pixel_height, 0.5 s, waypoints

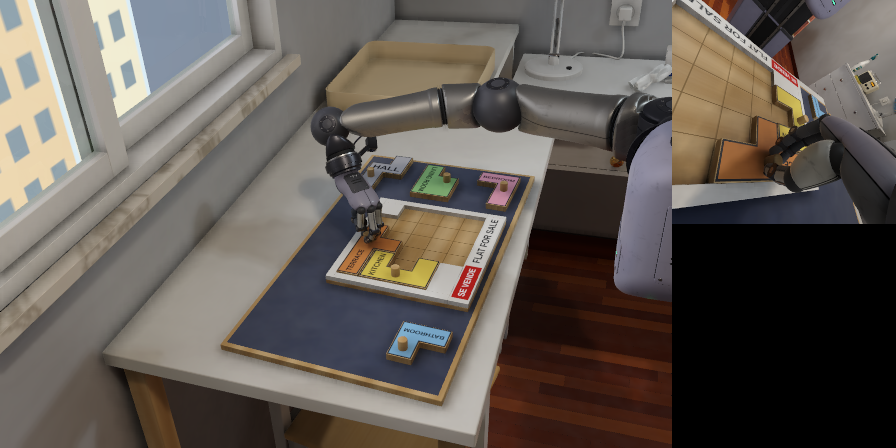R 2 737 1108, -3 100 -5, 49 -3 -87, 9, tips 13 28 104, 20 49 105, 5 49 105, -8 31 53. Base. Camera 786, -4 54 84, 100 7 0

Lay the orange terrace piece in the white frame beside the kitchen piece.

R368223066500501500519t500489500i500512500m500511500r500502501 B500500500
